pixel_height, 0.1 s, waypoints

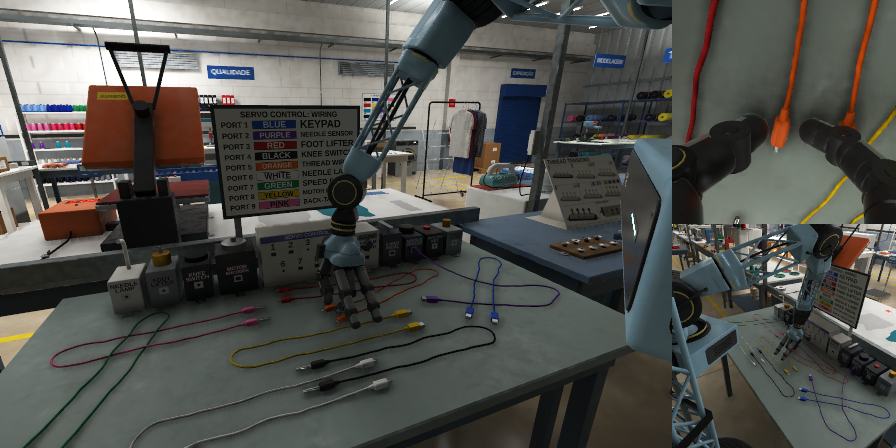R -11 427 716, -13 99 -8, 57 1 -82, 23, tips 0 -24 175, 30 125 156, 0 22 178, -30 123 159. Camera 451, 0 30 95, 100 1 0

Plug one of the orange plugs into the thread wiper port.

R333301023500500500492t500504500i500500500m500496500r500502498
